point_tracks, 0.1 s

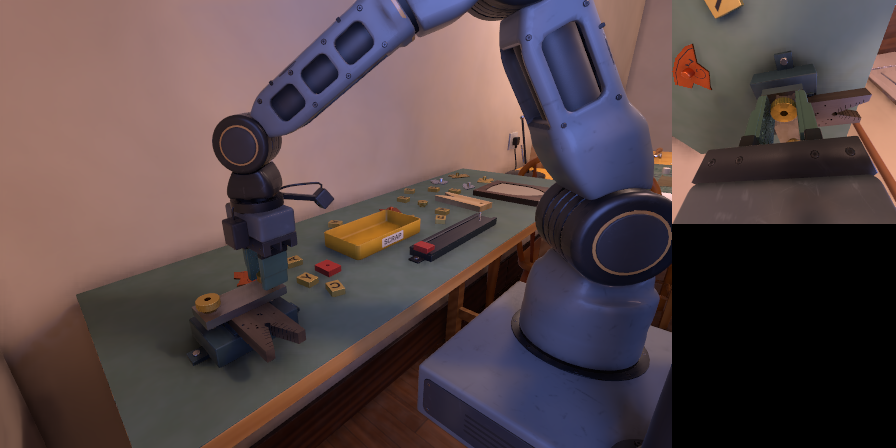R -100 71 507, 5 93 36, 67 23 -71, 29. Base. Camera 316, -5 -94 -35
0: (255.3, 192.5, 0.464)
1: (257.8, 266.6, 0.524)
2: (275.5, 277.8, 0.489)
base: (0.000, 0.000, 0.000)

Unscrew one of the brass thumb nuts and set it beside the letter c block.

0: (255.0, 192.0, 0.464)
1: (255.6, 270.4, 0.512)
2: (277.1, 273.1, 0.500)
